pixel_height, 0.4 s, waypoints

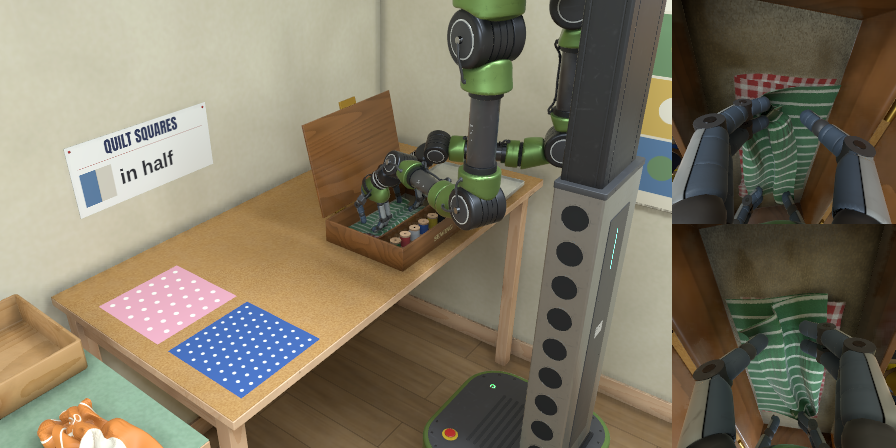R 189 922 1837, -12 99 10, 75 16 -64, 34, tips 0 -26 146, 12 25 147, -12 25 147. L 72 922 1707, -12 99 10, -75 -15 64, 33, tips 0 27 145, 12 -23 146, -12 -24 146. Base. Camera 965, -2 48 88, 100 4 0

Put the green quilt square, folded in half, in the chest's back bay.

R405201043500500500503t500499500i500502500m500501499 L369221044500500500505t500501500i500497500m500497500 B500500500
